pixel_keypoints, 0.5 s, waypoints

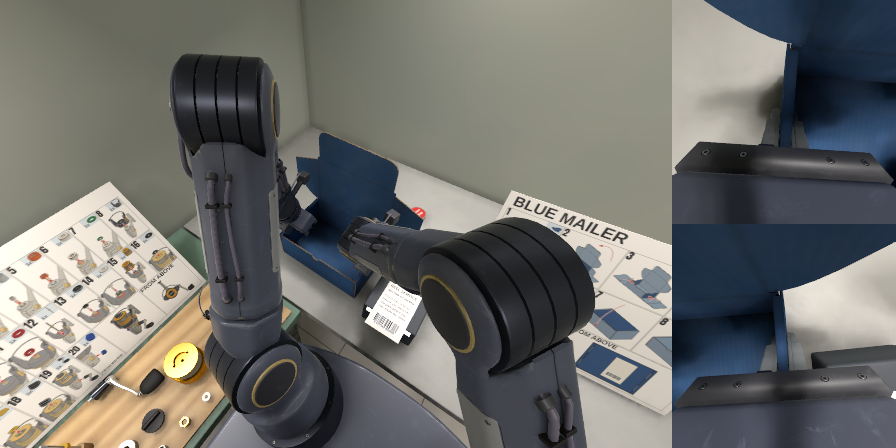R 100 95 732, 25 29 92, 81 46 -36, 9. L -87 9 809, 22 32 92, 81 47 -36, 10. Base. Head 33 52. Camera 666, 0 -62 -79

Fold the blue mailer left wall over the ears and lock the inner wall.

R532541501535552498542557503 L451481503474508500462497507 B500500500
